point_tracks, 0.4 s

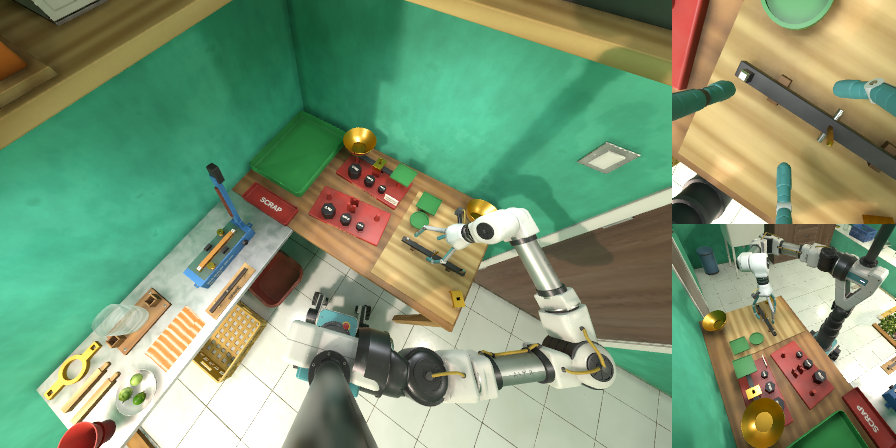R 358 77 869, -21 24 95, 80 59 3, 100, tips 0 -56 200, 49 28 200, -49 28 200. Camera 936, -1 -39 -92
0: (448.9, 237.4, 0.755)
1: (415.1, 233.8, 0.867)
2: (439.5, 252.0, 0.871)
3: (0.000, -0.056, 0.200)
4: (0.049, 0.028, 0.200)
5: (-0.049, 0.028, 0.200)

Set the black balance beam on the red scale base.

0: (443.5, 241.4, 0.794)
1: (411.8, 237.4, 0.905)
2: (435.2, 254.8, 0.910)
